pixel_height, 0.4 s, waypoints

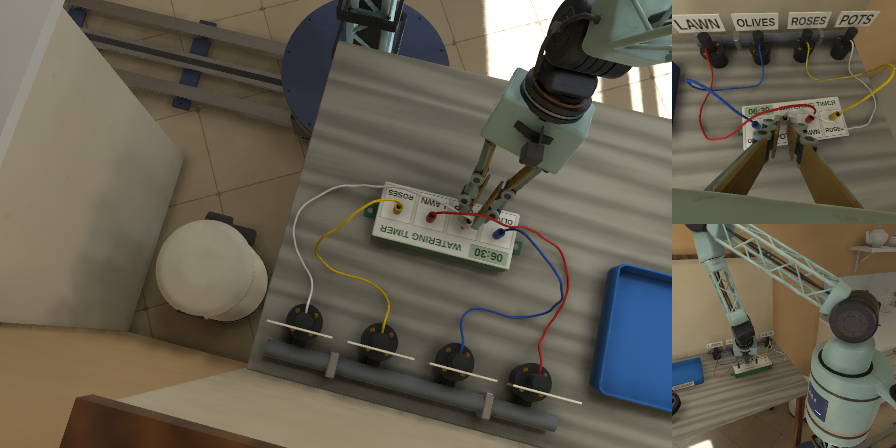R 224 941 214, -24 87 -43, -87 0 49, 13. Base. Camera 1036, 0 98 20, 100 0 0

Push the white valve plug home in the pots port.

R472211077500500501487 B500500500
